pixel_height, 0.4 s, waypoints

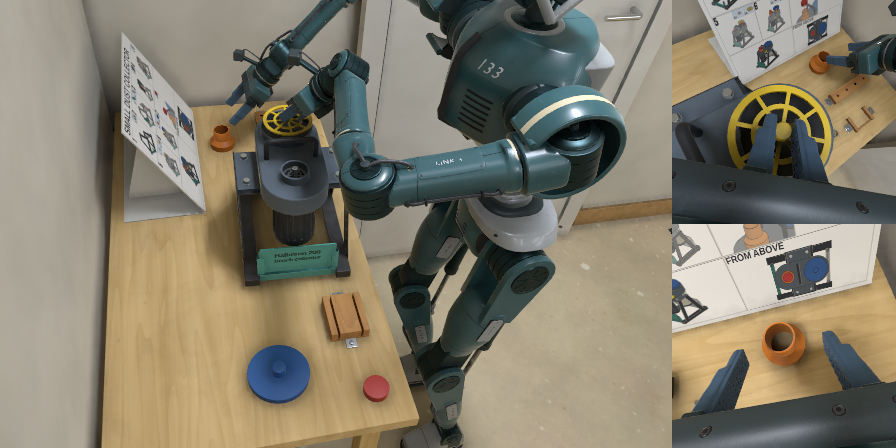R -211 980 1354, -64 76 -14, -21 0 98, 75. L -50 782 1082, -56 75 35, 53 0 85, 16. Base. Camera 1084, 5 72 70, 100 -6 0

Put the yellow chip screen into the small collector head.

R232110105 L290114296501500499484 B500500500
